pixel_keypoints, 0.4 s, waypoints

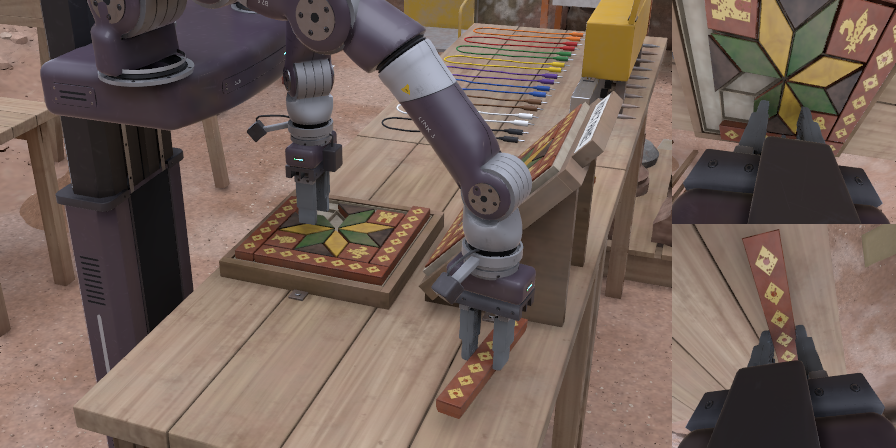R 184 157 1113, 2 89 46, 85 23 -48, 31. L -35 -23 1451, 3 89 46, -38 44 -82, 39. Base. Camera 711, -3 -89 -45

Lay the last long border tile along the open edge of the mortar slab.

R622537508604655507631670509 L496367511490483507507457513 B499500500
